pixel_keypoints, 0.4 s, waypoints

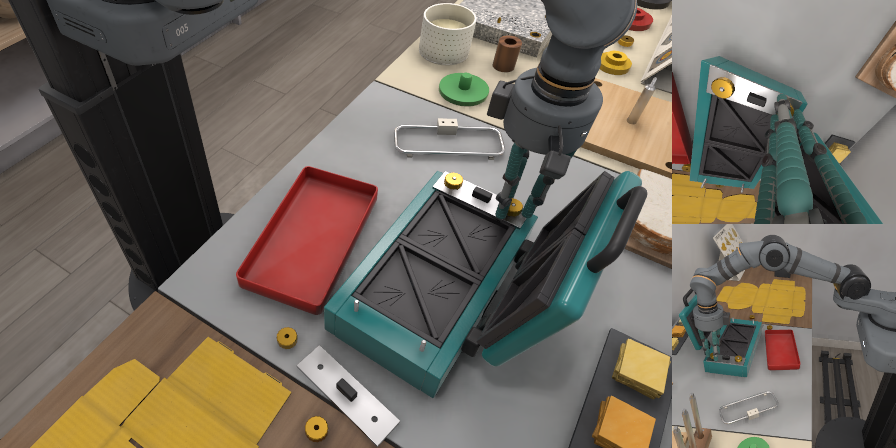R 260 -30 758, 0 64 77, 84 -41 35, 29. Base. Camera 647, 1 -64 -77

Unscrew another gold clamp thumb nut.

R700375500658476502693460498
